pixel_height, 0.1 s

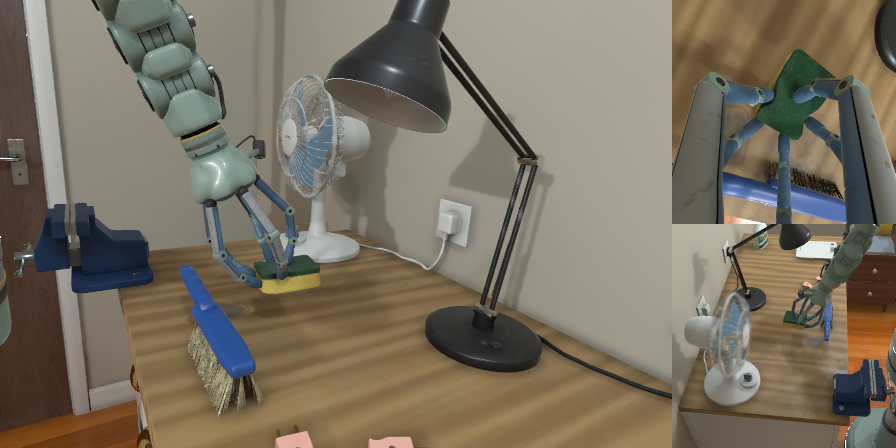R -89 235 597, 40 90 17, 12 13 -98, 49, tips 0 -30 192, 26 -8 191, 19 26 192, -18 25 192, -30 -10 192. Camera 320, 2 26 97, 100 -6 0

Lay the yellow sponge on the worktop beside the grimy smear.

R250257084500504501485t500503499i500500500m497496499r502498499l503501499
